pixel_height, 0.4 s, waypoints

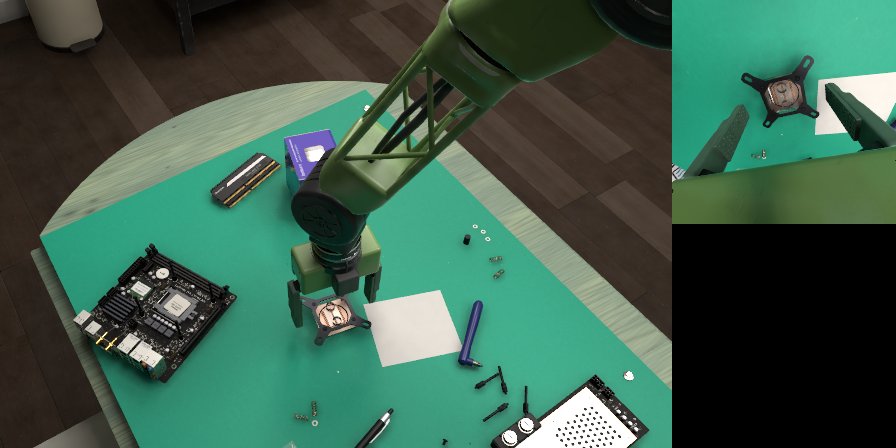R 15 843 528, 0 100 0, 93 0 37, 104. Base. Camera 884, 2 78 63, 100 -2 0

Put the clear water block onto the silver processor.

R333313014500501500477 B500500500
